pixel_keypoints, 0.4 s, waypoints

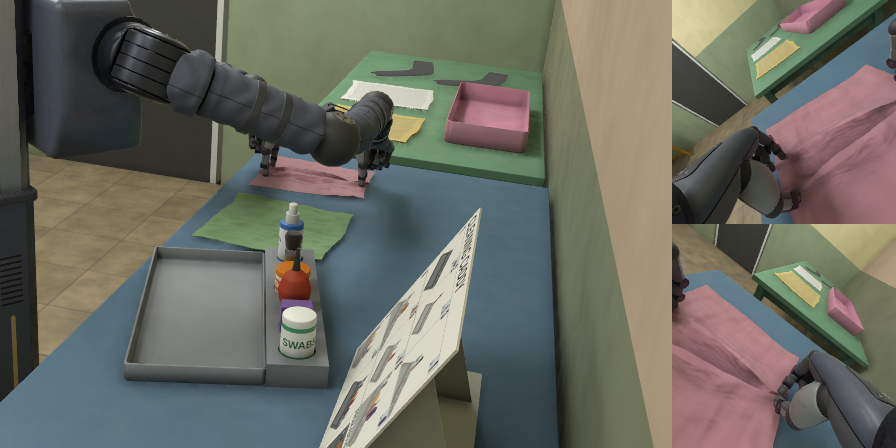R 60 -97 2015, -14 92 38, 18 -35 92, 0, tips 16 39 122, 16 56 123, 6 45 62, -10 43 56, -22 42 51. L -151 -130 2045, -4 93 36, -19 35 -92, 29, tips 15 -16 124, 15 -77 125, 7 -44 74, -10 -40 66, -22 -39 60. Base. Camera 669, 9 -92 -37

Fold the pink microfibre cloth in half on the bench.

R534359500525437499526432502t501505499i501492498m500500500r499499500l501499501 L434337500431417504435410496t501487498i502513498m500500497r500500497l501500497 B500500500
